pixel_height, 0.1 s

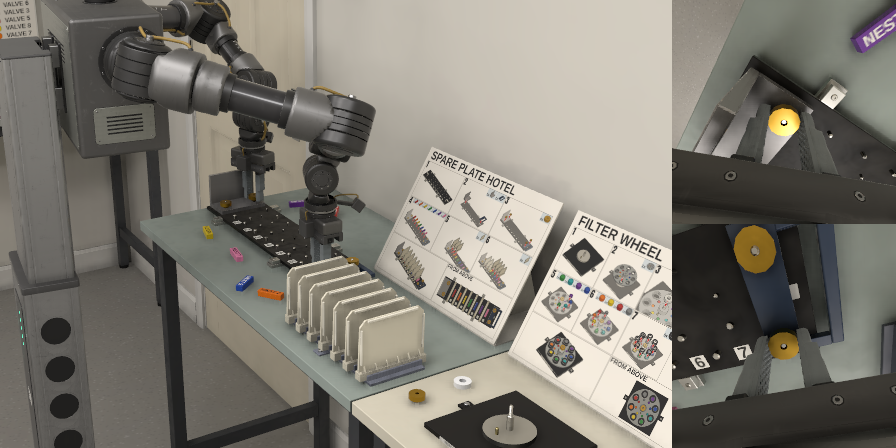R -33 903 2031, 0 100 0, 49 0 -87, 27. L -210 903 2478, 0 100 0, 79 0 -61, 29. Base. Camera 947, 0 37 93, 100 0 0

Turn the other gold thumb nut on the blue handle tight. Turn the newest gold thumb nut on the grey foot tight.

R320265044500563500473 L253193045500565500471 B500500500
